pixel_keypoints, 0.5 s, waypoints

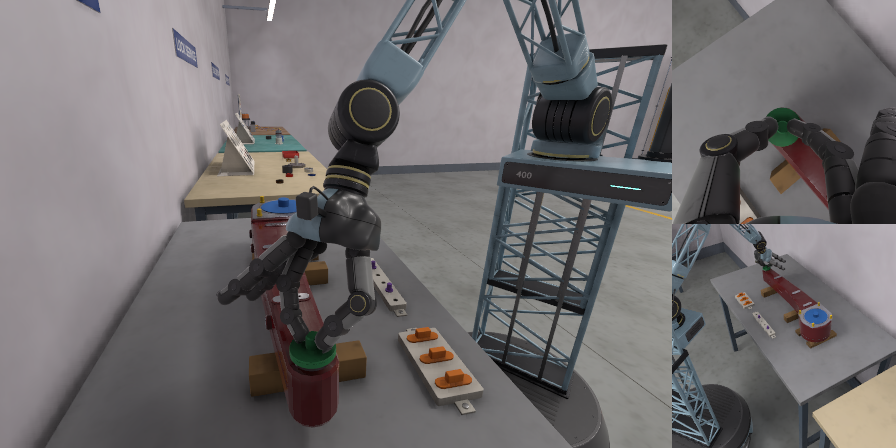R -29 130 422, -23 97 -11, -88 -16 44, 11, tips 0 -20 175, 30 122 160, 0 14 178, -30 126 156. Camera 441, 1 -94 -34

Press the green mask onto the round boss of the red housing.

R498526509482667515469660504t500523490i500504496m500467483r500500500
